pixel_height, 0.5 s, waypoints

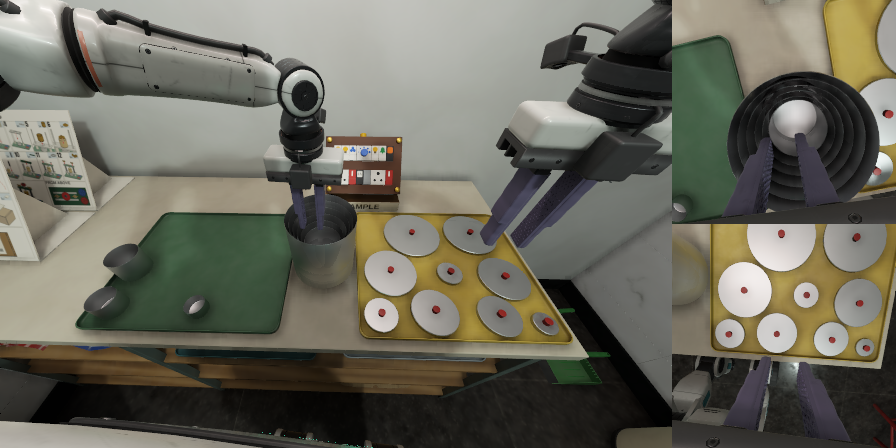R 239 238 208, 0 100 0, 100 0 -10, 32. L -53 350 344, 0 100 0, 100 0 -10, 27. Base. Head 6 46. Camera 507, 0 72 69, 100 0 0

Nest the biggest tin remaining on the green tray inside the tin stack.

R505234268 L272208198499500500500 B500500500 E500500
